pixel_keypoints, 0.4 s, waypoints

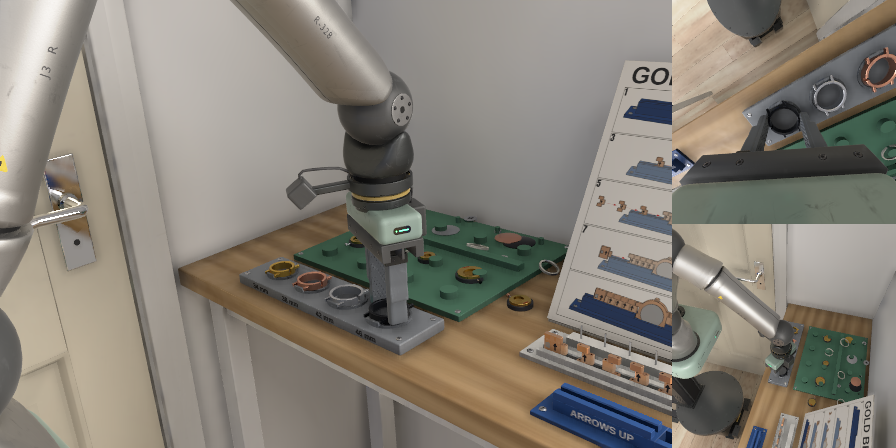R 59 88 824, 8 93 35, -30 -31 90, 45. Camera 404, -9 -93 -35

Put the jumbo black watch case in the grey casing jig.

R544470501565641492538597509
